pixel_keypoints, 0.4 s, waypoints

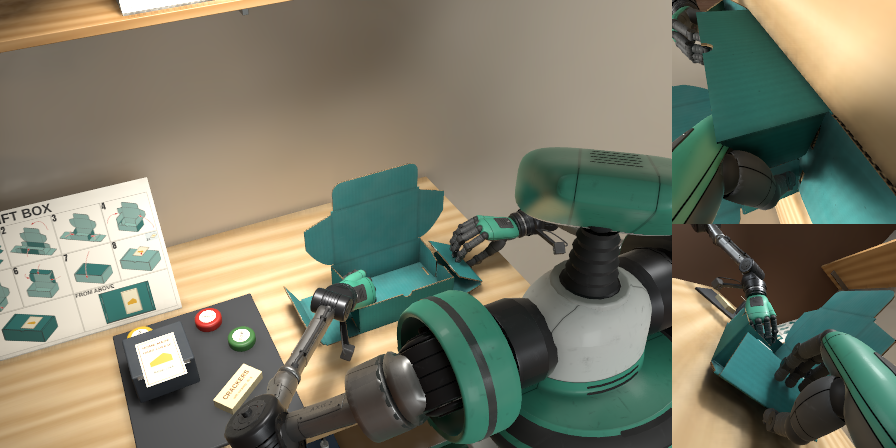R 295 80 1519, -66 67 34, -68 -35 -64, 31, tips 15 22 125, 21 68 125, 4 69 126, -13 70 121, -28 72 109. L 24 164 1472, -34 9 94, -91 21 -35, 0, tips 12 -38 123, 21 -52 125, 5 -50 124, -12 -49 120, -28 -50 109. Base. Camera 1912, -4 -79 -61

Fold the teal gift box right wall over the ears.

R653487481620545479608535482t500503499i500502500m500500500r500500500l500500500 L529618507505618506513614506t506476490i499513494m500506497r500501500l500500500 B500500500
